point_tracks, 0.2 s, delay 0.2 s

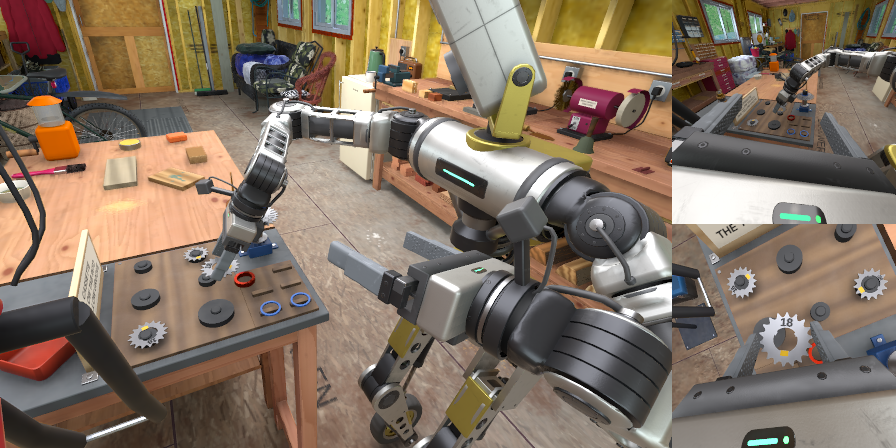R -234 75 738, -51 79 33, -24 -50 83, 71. L 48 26 397, -65 -34 68, 74 -6 67, 110. Base. Camera 549, 2 -86 -51
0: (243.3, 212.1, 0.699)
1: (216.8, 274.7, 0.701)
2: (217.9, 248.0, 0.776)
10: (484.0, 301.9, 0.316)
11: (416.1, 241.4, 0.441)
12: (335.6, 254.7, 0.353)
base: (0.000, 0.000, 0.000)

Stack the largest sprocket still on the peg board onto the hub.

0: (257.4, 164.5, 0.768)
1: (239.3, 223.3, 0.764)
2: (229.1, 206.2, 0.827)
10: (484.2, 301.9, 0.316)
11: (416.3, 241.5, 0.441)
12: (336.0, 254.9, 0.354)
